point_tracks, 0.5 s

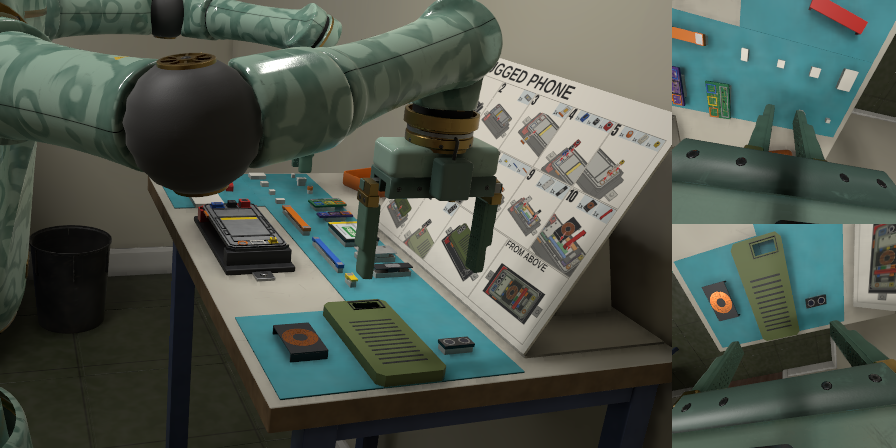R 85 37 809, -9 94 33, 94 -3 35, 110. L -56 -101 1349, -10 94 32, -35 -34 87, 25. Base. Camera 403, 10 -94 -33
0: (437.1, 142.0, 0.770)
1: (359.9, 263.5, 0.786)
2: (478.4, 257.3, 0.832)
10: (307.3, 88.8, 1.310)
11: (296.5, 157.7, 1.368)
12: (305.2, 165.1, 1.329)
base: (0.000, 0.000, 0.000)

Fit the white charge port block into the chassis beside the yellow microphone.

0: (437.1, 142.3, 0.770)
1: (359.8, 263.7, 0.786)
2: (478.3, 257.5, 0.832)
10: (308.6, 91.7, 1.342)
11: (298.1, 158.7, 1.401)
12: (306.7, 166.2, 1.362)
